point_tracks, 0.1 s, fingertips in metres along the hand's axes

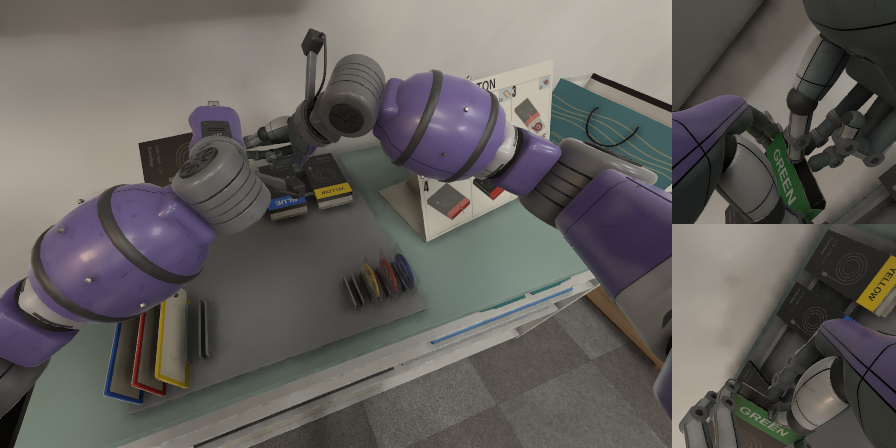R -150 -129 459, -96 18 19, 19 -1 98, 2, tips 15 35 124, 25 51 125, 6 53 125, -10 40 64. L -186 -122 456, -37 9 92, 16 99 -3, 80, tips 16 1 124, 24 -95 126, 6 -95 125, -10 -44 56. Base. Head -19 49. Camera 488, 0 -65 -76
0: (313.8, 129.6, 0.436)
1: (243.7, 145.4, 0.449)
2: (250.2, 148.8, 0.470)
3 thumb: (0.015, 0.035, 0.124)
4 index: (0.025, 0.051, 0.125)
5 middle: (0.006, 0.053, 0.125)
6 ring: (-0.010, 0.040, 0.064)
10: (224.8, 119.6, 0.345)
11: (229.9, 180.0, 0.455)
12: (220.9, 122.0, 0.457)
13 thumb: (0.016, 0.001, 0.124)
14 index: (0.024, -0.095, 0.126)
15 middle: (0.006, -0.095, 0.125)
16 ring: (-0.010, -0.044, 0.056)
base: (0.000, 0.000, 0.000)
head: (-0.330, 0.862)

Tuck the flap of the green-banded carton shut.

0: (312.9, 128.4, 0.432)
1: (242.3, 144.5, 0.444)
2: (248.5, 147.7, 0.464)
3 thumb: (0.015, 0.036, 0.124)
4 index: (0.024, 0.049, 0.125)
5 middle: (0.006, 0.053, 0.124)
6 ring: (-0.010, 0.040, 0.065)
10: (224.8, 119.7, 0.345)
11: (229.1, 175.7, 0.455)
12: (221.5, 126.4, 0.457)
13 thumb: (0.017, -0.030, 0.123)
14 index: (0.023, -0.077, 0.127)
15 middle: (0.006, -0.082, 0.124)
16 ring: (-0.010, -0.044, 0.055)
